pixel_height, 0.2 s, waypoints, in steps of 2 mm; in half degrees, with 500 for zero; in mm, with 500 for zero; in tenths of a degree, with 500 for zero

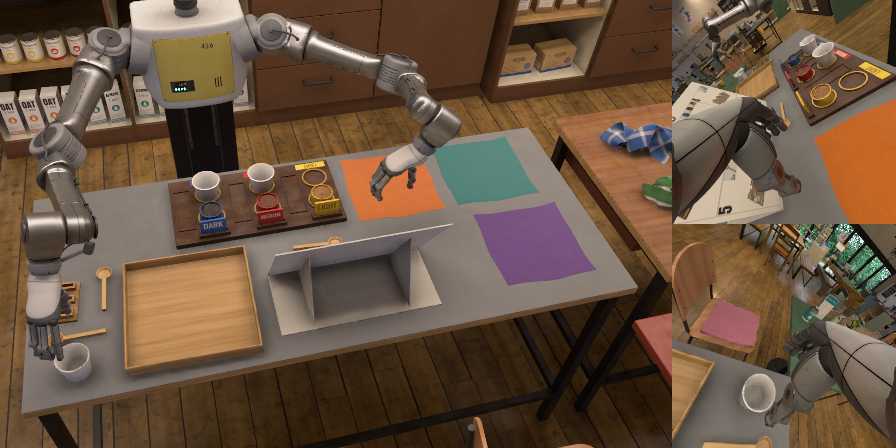R -546 1244 799, 0 100 0, -1 0 -100, 98, tips 9 -6 134, 25 108 135, 7 108 135, -11 109 132. L 197 1263 1288, 0 100 0, 94 0 34, 79, tips 11 -3 134, 25 -98 136, 7 -99 135, -11 -99 132. Base. Camera 2231, 3 74 67, 100 -3 0

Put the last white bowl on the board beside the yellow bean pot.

R063333489500500500499t500500500m499500500 L392186484500500500501t500500500i500500500m500499500r500500500 B500500500
